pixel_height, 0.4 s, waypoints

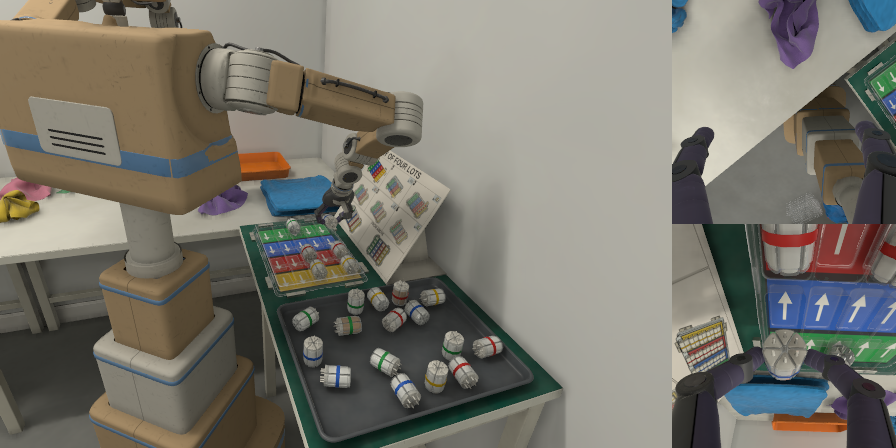R 11 552 1109, -16 88 45, -94 0 -34, 33, tips 0 -25 146, 0 25 146. L -488 261 1283, 0 100 0, 94 0 -34, 126, tips 0 75 146, 0 -74 147. Base. Camera 634, 2 45 89, 100 -5 0

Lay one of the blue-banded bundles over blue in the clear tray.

R330222070500500500486t500512496i500482494 L174103373 B500500500
